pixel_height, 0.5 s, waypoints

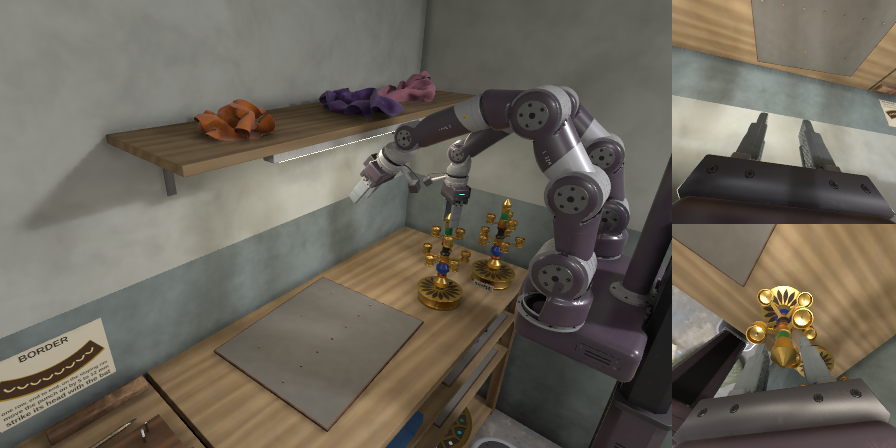R 376 540 1173, 1 100 0, -15 0 99, 44. L 74 392 1011, -47 80 38, -64 -1 -77, 45. Base. Camera 843, 1 43 90, 100 -2 0

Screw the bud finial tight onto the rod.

R449219304499386500500 L360193452500502500500 B500500500
